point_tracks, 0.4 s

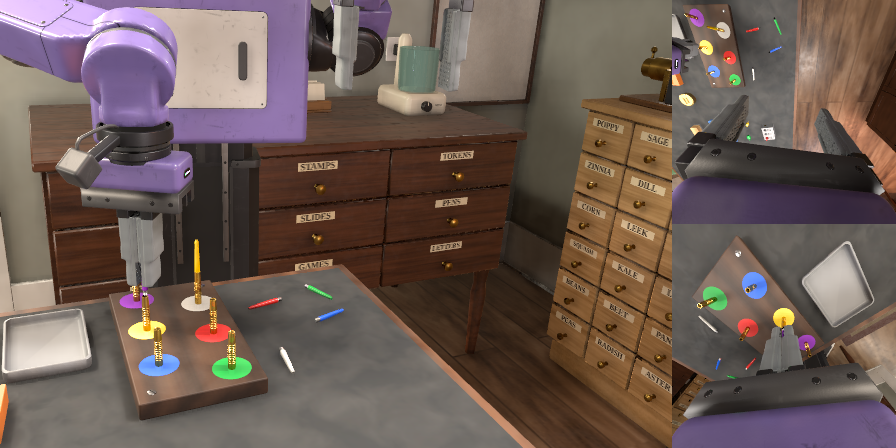R -196 47 666, -5 93 36, -99 -8 7, 4. L 59 -142 624, -5 93 36, 97 -3 23, 94. Camera 1179, 5 -93 -36
0: (136.1, 155.5, 0.623)
1: (154.4, 270.4, 0.665)
2: (131.5, 268.4, 0.667)
10: (407.8, -61.7, 0.581)
11: (452.1, 75.9, 0.637)
12: (338.5, 73.9, 0.611)

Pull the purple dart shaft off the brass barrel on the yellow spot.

0: (136.1, 155.3, 0.623)
1: (152.6, 267.6, 0.671)
2: (132.9, 271.1, 0.661)
10: (407.8, -61.9, 0.581)
11: (452.1, 75.7, 0.637)
12: (338.5, 73.7, 0.611)
